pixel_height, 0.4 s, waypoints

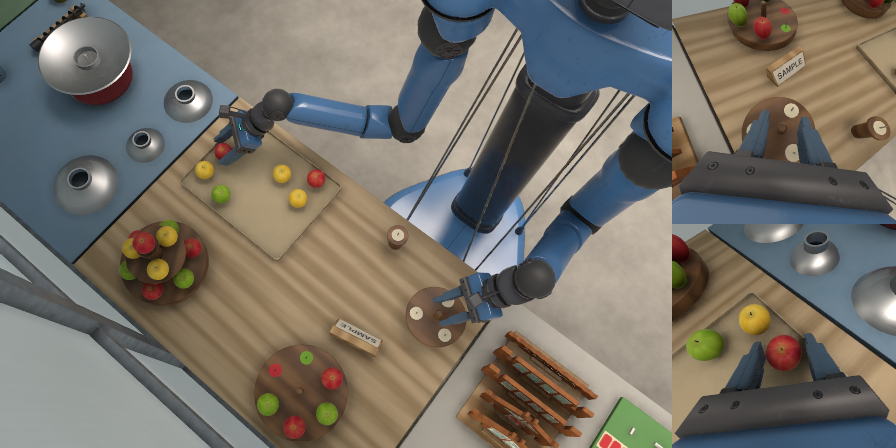R -295 1339 676, -70 69 -19, -26 -1 97, 57. L 235 1239 236, -67 73 -14, -21 0 98, 40. Base. Camera 1373, 0 94 33, 100 0 0

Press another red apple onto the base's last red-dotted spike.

R222149035500500500485 L443310133500501500500 B500500500
